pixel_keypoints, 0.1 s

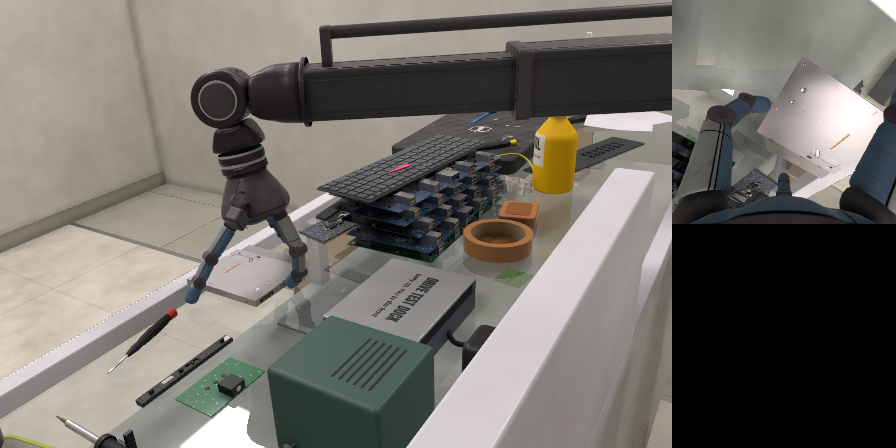R -81 72 825, 23 93 29, -80 0 61, 142, tips 0 -26 145, 98 56 126, -98 56 127. Camera 400, -7 -91 -40

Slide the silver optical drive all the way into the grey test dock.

R417456498485586501399575497t500500501i500500500m500500500
